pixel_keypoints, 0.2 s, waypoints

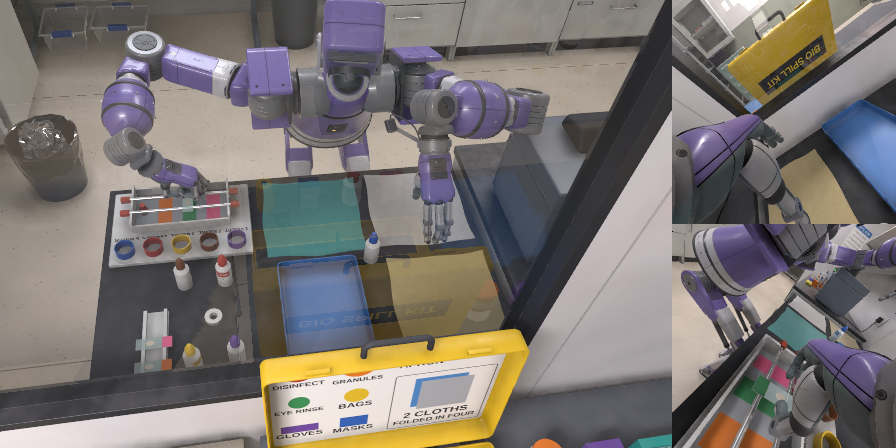R -371 -66 1481, -3 64 77, 99 -10 12, 21, tips 17 22 107, 17 71 107, 6 44 74, -10 40 66. L 179 -17 1212, -5 64 76, -16 -76 63, 96, tips 15 12 123, 21 -106 124, 4 -106 125, -13 -107 122. Base. Camera 1169, 5 -64 -76

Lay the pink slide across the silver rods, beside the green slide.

R342399490340453490361451491t500500500i500500500m500500500r500500500
